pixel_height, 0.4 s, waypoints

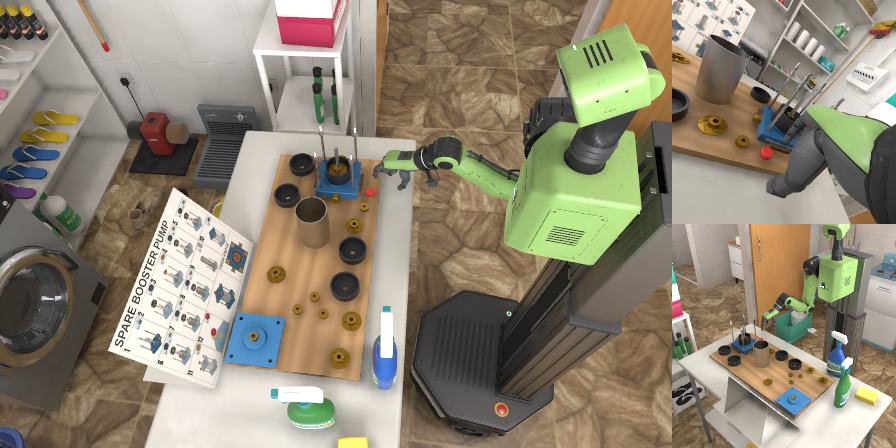R 82 1070 828, -23 97 8, -89 -24 39, 41, tips 15 7 125, 15 84 125, 6 43 74, -10 40 66. Base. Camera 1169, -6 84 54, 100 7 0

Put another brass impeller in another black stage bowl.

R370199089487484478479t500516500i500487500m500500501r500500500 B500500500
